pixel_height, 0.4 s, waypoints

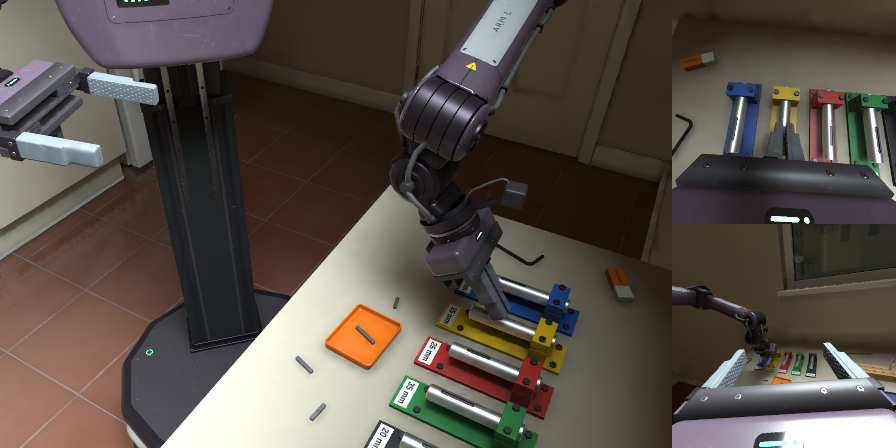R -212 285 519, 98 7 -20, -20 2 -98, 110. L 208 553 527, 50 82 -28, -49 0 -87, 4. Camera 606, 0 62 78, 100 0 0

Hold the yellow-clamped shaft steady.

R119120322 L498308051504500508496
